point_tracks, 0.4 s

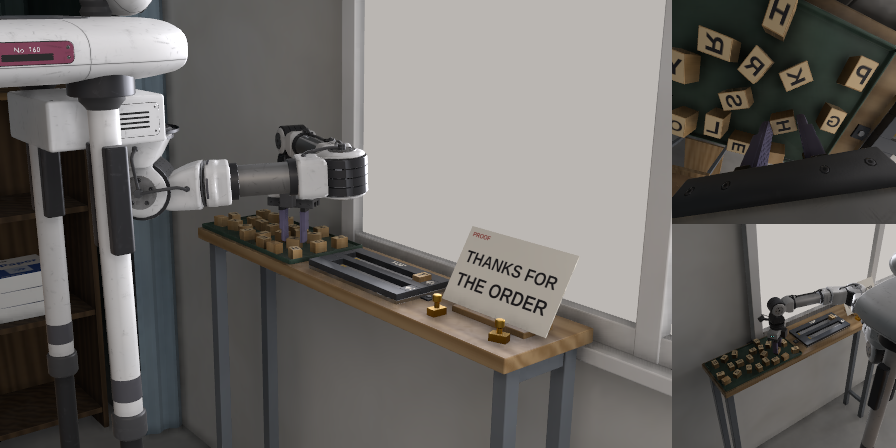R -96 28 2005, 0 97 26, 94 8 -33, 35. Base. Camera 564, 0 -97 -25
0: (292.4, 184.0, 1.974)
1: (282.3, 234.0, 2.014)
2: (304.4, 236.1, 1.996)
base: (0.000, 0.000, 0.000)

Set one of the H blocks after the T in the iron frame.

0: (292.4, 182.7, 1.973)
1: (289.3, 233.4, 2.007)
2: (297.3, 234.1, 2.001)
